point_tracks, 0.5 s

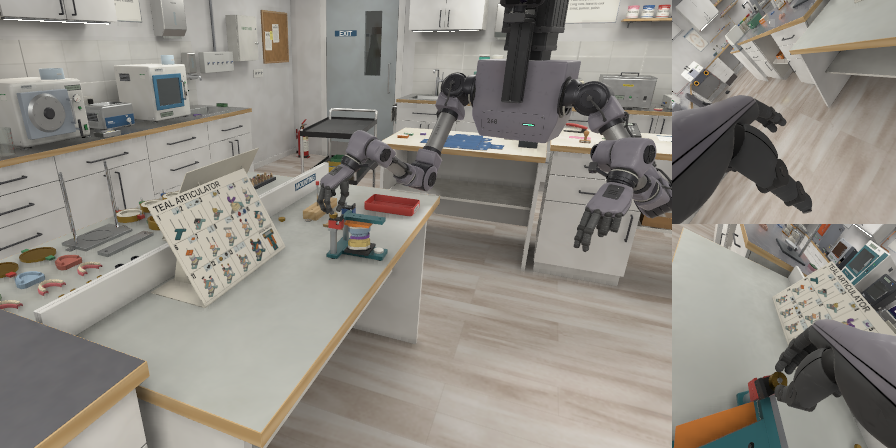R -4 -46 1413, -2 93 36, -89 15 -44, 18, tips 9 31 123, 22 61 125, 5 68 126, -12 41 57, -27 39 53. L 620 35 1090, 0 93 37, 76 -24 60, 96, tips 15 10 124, 26 -103 125, 5 -104 125, -11 -40 66, -27 -37 59. Base. Camera 650, 0 -93 -37
0: (334.5, 171.1, 1.370)
1: (339.3, 207.5, 1.421)
2: (328.4, 209.2, 1.405)
3: (0.009, 0.031, 0.123)
4: (0.022, 0.061, 0.125)
5: (0.005, 0.068, 0.126)
6: (-0.012, 0.041, 0.057)
7: (-0.027, 0.039, 0.053)
10: (602.1, 189.9, 1.045)
11: (600.7, 231.3, 1.125)
12: (580.7, 243.6, 1.054)
13: (0.015, 0.010, 0.124)
14: (0.026, -0.103, 0.125)
15: (0.005, -0.104, 0.125)
16: (-0.011, -0.040, 0.066)
17: (-0.027, -0.037, 0.059)
base: (0.000, 0.000, 0.000)

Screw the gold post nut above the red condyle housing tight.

0: (334.3, 170.0, 1.370)
1: (336.6, 204.8, 1.436)
2: (331.6, 209.9, 1.390)
3: (0.014, 0.023, 0.124)
4: (0.023, 0.069, 0.126)
5: (0.005, 0.071, 0.125)
6: (-0.012, 0.040, 0.065)
7: (-0.027, 0.038, 0.058)
10: (601.9, 190.0, 1.046)
11: (600.6, 231.4, 1.125)
12: (580.6, 243.7, 1.055)
15: (0.005, -0.105, 0.125)
17: (-0.027, -0.038, 0.059)
